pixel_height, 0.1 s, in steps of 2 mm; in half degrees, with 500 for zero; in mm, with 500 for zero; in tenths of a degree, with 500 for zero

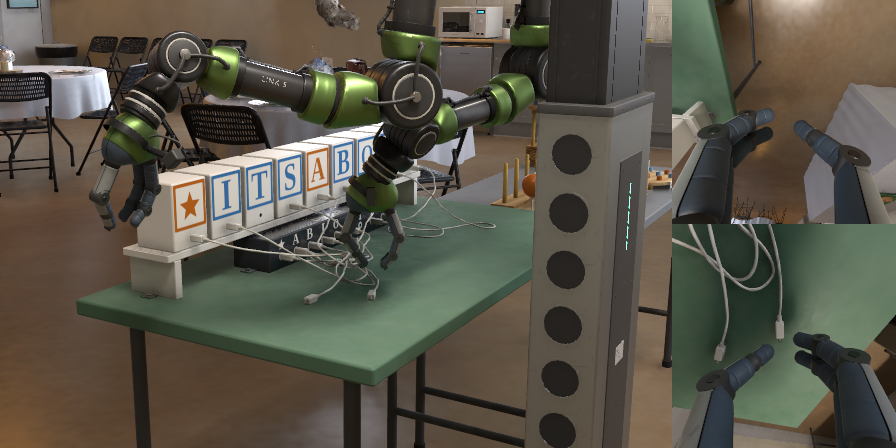R 64 455 1606, 3 100 -7, 100 -4 -8, 21, tips 0 -20 145, 12 19 146, -12 19 147. L -308 306 1310, -22 97 14, -53 1 -85, 21, tips 0 19 146, 12 -19 146, -12 -19 146. Base. Camera 1328, 0 24 97, 100 1 0

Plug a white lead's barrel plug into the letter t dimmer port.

R372264431499503500499t500500500i500500500m500499499 L120215511t500501500i500499500m500500500 B500500500
